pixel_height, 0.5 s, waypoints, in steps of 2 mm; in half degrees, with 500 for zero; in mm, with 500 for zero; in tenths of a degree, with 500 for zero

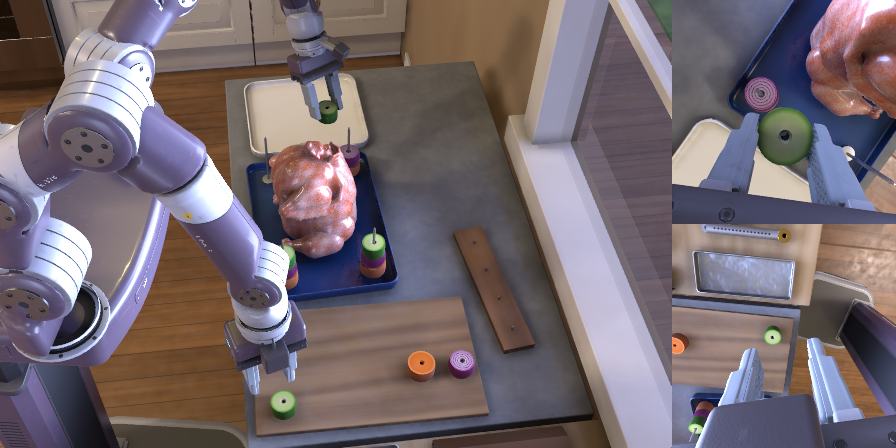R -89 1061 642, 0 100 0, -92 0 -39, 40. L -19 1214 1350, 21 93 -31, -83 1 -56, 42. Base. Camera 2195, 0 76 65, 100 0 0

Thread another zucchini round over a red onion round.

R269374567500500500500 L338110489500500500498 B500500500
